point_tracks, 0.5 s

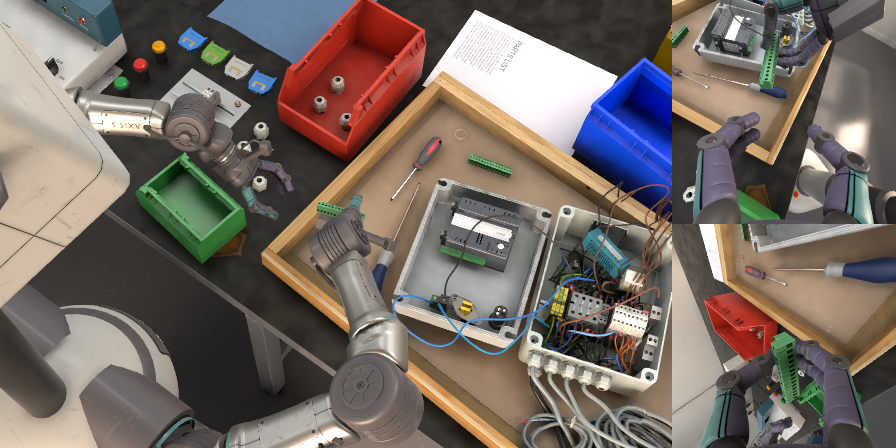R 25 -13 1291, 12 -23 97, -25 93 25, 6, tips 0 -8 94, 8 9 96, -8 10 96. L -83 -34 1283, 67 61 43, -30 75 -59, 39, tips 0 25 96, 8 -25 96, -8 -25 97. Camera 1334, 1 -46 -89
0: (343.1, 234.4, 1.175)
1: (354.5, 205.9, 1.288)
2: (349.8, 222.8, 1.294)
3: (0.000, -0.008, 0.094)
4: (0.008, 0.009, 0.096)
5: (-0.008, 0.010, 0.096)
10: (217.0, 145.8, 1.231)
11: (270.5, 214.6, 1.265)
12: (284.2, 184.6, 1.300)
13: (0.000, 0.025, 0.096)
14: (0.008, -0.025, 0.096)
15: (-0.008, -0.025, 0.097)

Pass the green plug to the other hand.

0: (299.6, 224.2, 1.171)
1: (310.2, 199.7, 1.285)
2: (306.7, 212.8, 1.290)
3: (0.000, 0.006, 0.086)
4: (0.008, -0.003, 0.091)
5: (-0.008, -0.004, 0.089)
10: (207.0, 121.9, 1.238)
11: (255.2, 196.0, 1.262)
12: (270.1, 170.9, 1.303)
13: (0.000, 0.026, 0.096)
14: (0.008, -0.025, 0.097)
15: (-0.008, -0.025, 0.096)
